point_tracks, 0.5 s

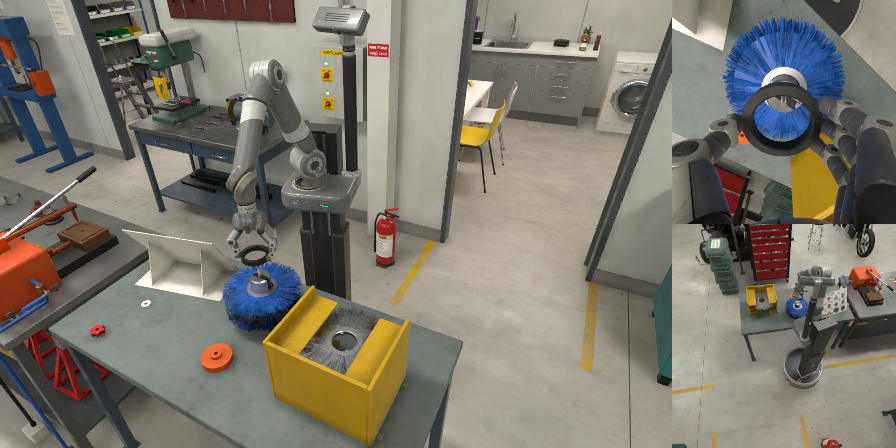R -286 98 1492, 4 84 55, 100 -7 3, 96, tips 0 -63 176, 30 48 178, 0 57 178, -30 48 178. Base. Camera 1192, -4 -83 -55
0: (249.1, 222.2, 1.426)
1: (237.9, 251.7, 1.490)
2: (270.7, 249.3, 1.493)
3: (0.000, -0.063, 0.176)
4: (0.030, 0.048, 0.178)
5: (0.000, 0.057, 0.178)
6: (-0.030, 0.048, 0.178)
base: (0.000, 0.000, 0.000)

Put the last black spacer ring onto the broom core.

0: (250.0, 224.8, 1.434)
1: (240.9, 253.9, 1.497)
2: (269.3, 251.8, 1.501)
3: (0.000, -0.032, 0.173)
4: (0.030, 0.031, 0.176)
5: (0.000, 0.040, 0.177)
6: (-0.030, 0.031, 0.176)
